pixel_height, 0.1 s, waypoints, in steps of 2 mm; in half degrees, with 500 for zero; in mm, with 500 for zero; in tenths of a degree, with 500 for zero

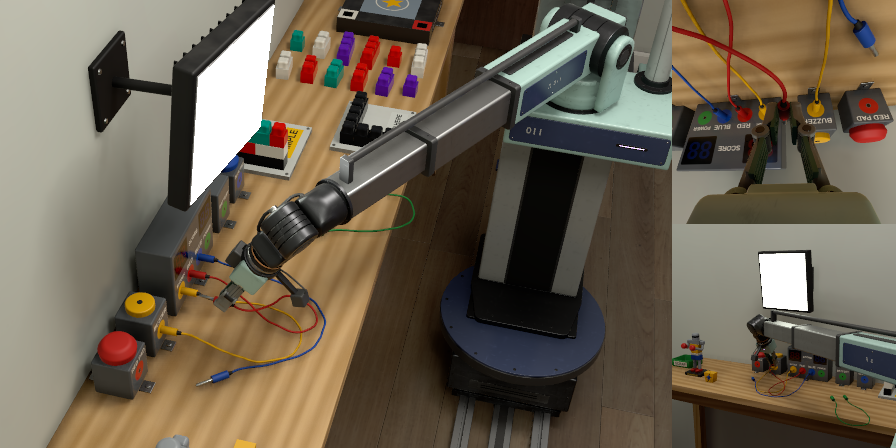R -139 1242 1270, -48 86 18, -34 1 -94, 13. Base. Camera 2120, 3 64 77, 100 -4 0

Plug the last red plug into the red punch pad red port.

R199337438499495501487 B500500499
